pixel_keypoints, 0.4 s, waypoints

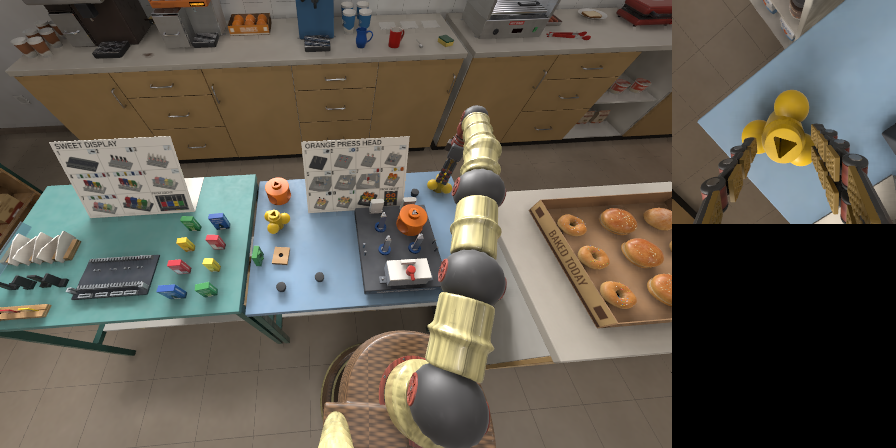R 475 -216 1118, 0 53 85, -51 73 -45, 62. Base. Camera 929, 0 -53 -85

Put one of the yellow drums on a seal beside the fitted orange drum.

R617395505610417504603435505
